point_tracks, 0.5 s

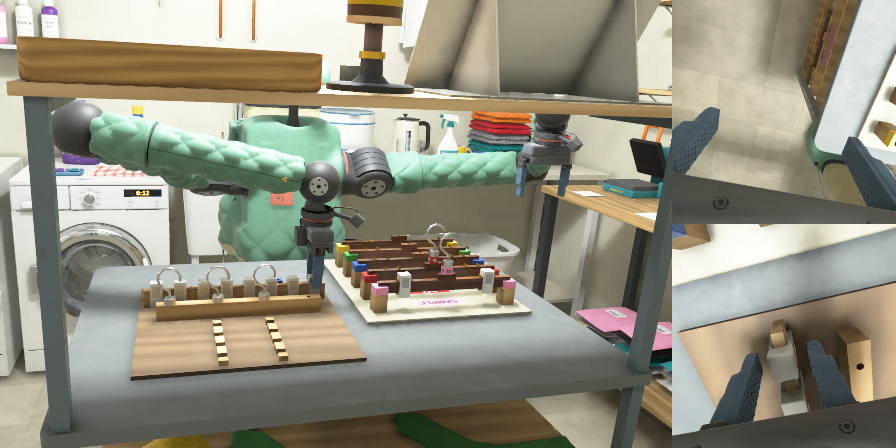R -46 116 1275, -6 96 26, 26 27 -93, 41. L 526 -83 1535, -5 96 26, -97 2 -26, 110. Base. Camera 500, 5 -96 -26
0: (316.1, 223.1, 1.243)
1: (310.2, 272.4, 1.303)
2: (316.6, 282.6, 1.246)
10: (546.8, 143.9, 1.504)
11: (517.5, 190.7, 1.518)
12: (561.9, 190.5, 1.552)
base: (0.000, 0.000, 0.000)

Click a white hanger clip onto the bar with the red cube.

0: (314.7, 222.7, 1.244)
1: (311.1, 275.3, 1.286)
2: (313.6, 278.9, 1.265)
10: (546.7, 143.8, 1.504)
11: (517.4, 190.6, 1.518)
12: (561.8, 190.4, 1.552)
